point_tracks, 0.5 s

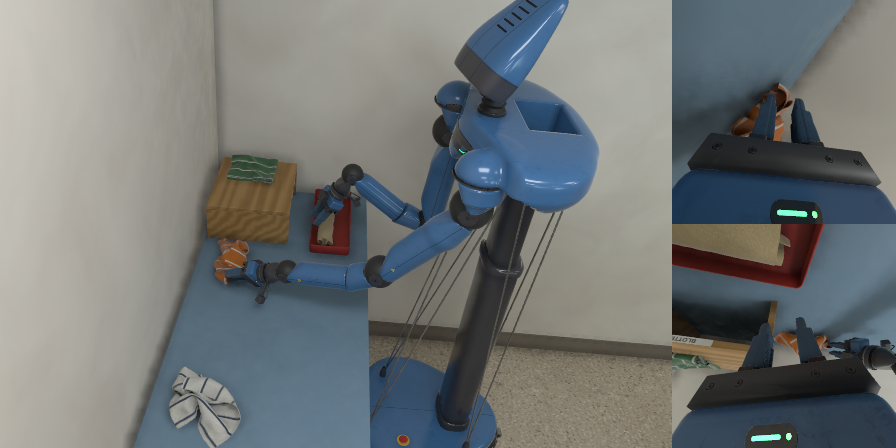R -71 -22 2161, -57 65 50, 26 72 -64, 34. L -351 176 2030, -87 11 48, -46 -51 -73, 24. Base. Camera 2245, 9 -80 -59
0: (334.3, 194.1, 2.101)
1: (313.4, 211.4, 2.178)
2: (317.0, 222.1, 2.144)
10: (259.9, 272.7, 1.973)
11: (227.1, 272.1, 2.014)
12: (234.8, 278.0, 2.046)
base: (0.000, 0.000, 0.000)

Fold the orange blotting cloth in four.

0: (334.3, 194.1, 2.101)
1: (313.5, 211.4, 2.178)
2: (317.0, 222.1, 2.144)
10: (257.4, 272.5, 1.977)
11: (224.7, 271.9, 2.018)
12: (232.4, 277.7, 2.051)
base: (0.000, 0.000, 0.001)
